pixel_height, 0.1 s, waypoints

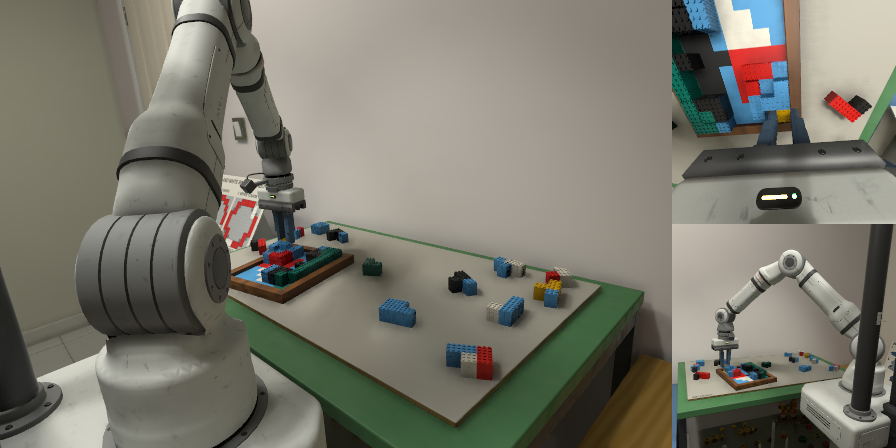R -145 303 973, 0 100 0, -79 0 61, 18. Base. Camera 363, -2 27 96, 100 8 0

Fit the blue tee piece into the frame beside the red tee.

R286239054500500500493
